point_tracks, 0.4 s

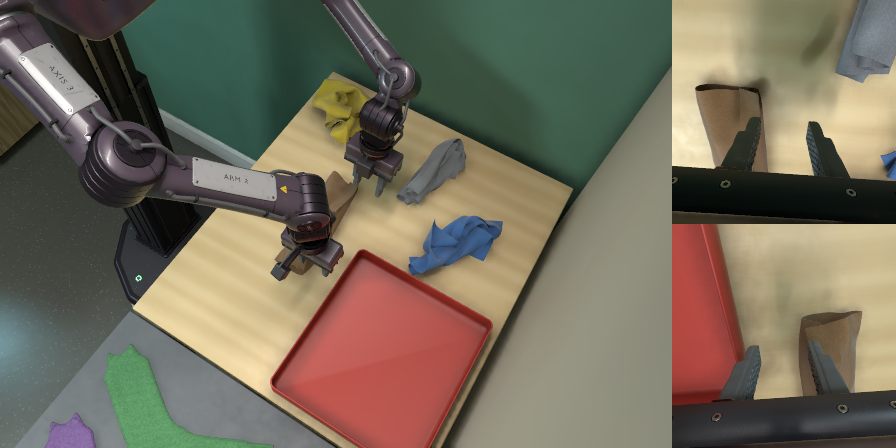R -42 80 1200, 2 41 91, -85 -47 24, 45. L 70 -84 1293, -7 54 84, 85 47 -24, 44. Base. Camera 1957, 2 -48 -88
0: (310.4, 239.4, 1.091)
1: (327.7, 270.6, 1.192)
2: (300.5, 254.8, 1.208)
10: (374.2, 148.1, 1.192)
11: (380.1, 190.8, 1.285)
12: (354.7, 177.3, 1.300)
base: (0.000, 0.000, 0.000)

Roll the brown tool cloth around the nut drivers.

0: (303.7, 235.4, 1.095)
1: (319.6, 265.8, 1.198)
2: (296.2, 252.2, 1.211)
10: (366.6, 145.5, 1.196)
11: (371.8, 187.4, 1.289)
12: (349.8, 175.8, 1.303)
